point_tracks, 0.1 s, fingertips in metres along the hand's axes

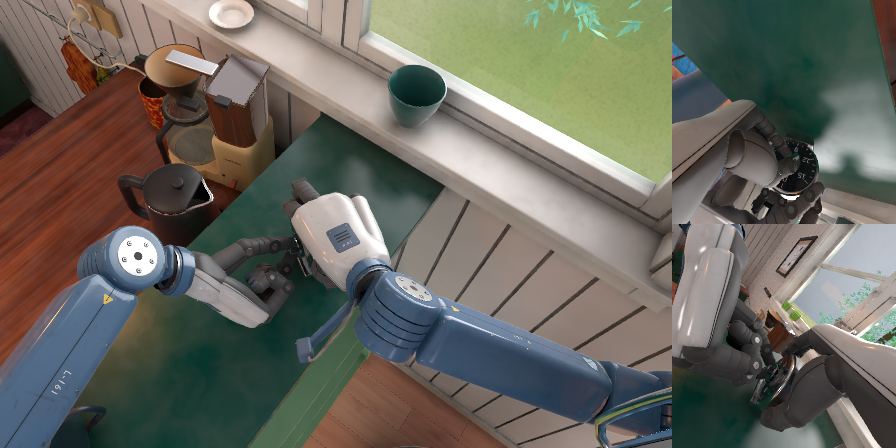R -39 30 843, -16 10 98, -42 -91 3, 109, tips 23 4 177, 33 137 180, 8 132 178, -14 61 80, -31 59 73. L -80 50 834, 67 -44 60, -25 -89 -38, 0, tips 23 -50 176, 23 -75 177, 9 -64 89, -14 -61 79, -31 -59 72. Camera 1968, 5 -49 -87
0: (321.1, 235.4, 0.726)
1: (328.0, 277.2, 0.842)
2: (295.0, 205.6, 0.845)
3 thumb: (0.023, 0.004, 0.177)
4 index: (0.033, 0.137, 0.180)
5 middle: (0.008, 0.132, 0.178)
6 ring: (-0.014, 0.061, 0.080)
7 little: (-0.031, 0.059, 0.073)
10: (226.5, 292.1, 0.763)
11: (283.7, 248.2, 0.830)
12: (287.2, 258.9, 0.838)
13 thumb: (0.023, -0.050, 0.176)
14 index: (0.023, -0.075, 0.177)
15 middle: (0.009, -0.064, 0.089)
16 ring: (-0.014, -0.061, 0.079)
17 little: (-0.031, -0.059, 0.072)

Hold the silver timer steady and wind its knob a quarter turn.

0: (321.0, 235.8, 0.726)
1: (325.9, 273.1, 0.842)
2: (296.7, 209.8, 0.845)
3 thumb: (0.024, 0.027, 0.177)
4 index: (0.033, 0.132, 0.181)
5 middle: (0.008, 0.118, 0.177)
6 ring: (-0.014, 0.060, 0.080)
7 little: (-0.030, 0.059, 0.073)
10: (228.3, 297.0, 0.768)
11: (283.9, 249.2, 0.831)
12: (286.6, 259.0, 0.841)
13 thumb: (0.026, -0.084, 0.163)
14 index: (0.030, -0.046, 0.162)
16 ring: (-0.015, -0.060, 0.079)
